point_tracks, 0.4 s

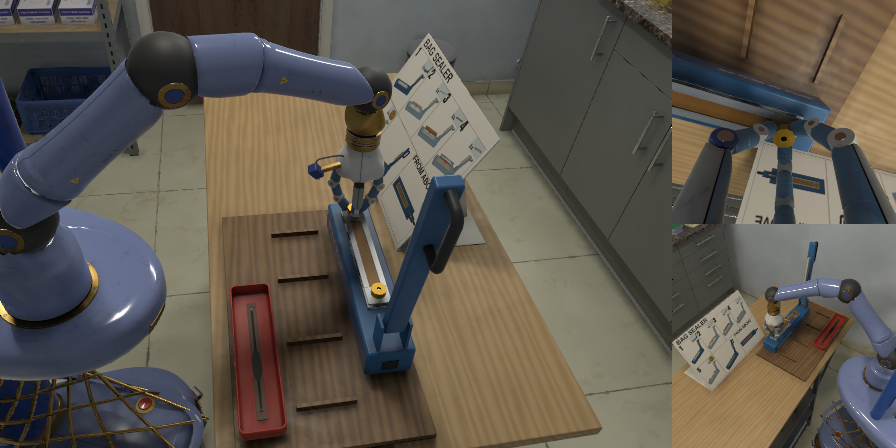R 35 -31 1080, -7 73 68, 3 -68 73, 19, tips 0 -18 146, 16 8 146, -14 10 146. Base. Camera 818, 7 -73 -68
0: (359.9, 155.3, 0.998)
1: (353.6, 213.5, 1.065)
2: (353.7, 199.8, 1.094)
3: (0.000, -0.018, 0.146)
4: (0.016, 0.008, 0.146)
5: (-0.014, 0.010, 0.146)
base: (0.000, 0.000, 0.000)

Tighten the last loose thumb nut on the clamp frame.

0: (360.0, 155.0, 0.997)
1: (348.6, 208.7, 1.073)
2: (358.7, 203.9, 1.085)
3: (0.000, -0.002, 0.138)
4: (-0.002, 0.001, 0.136)
5: (0.004, -0.003, 0.135)
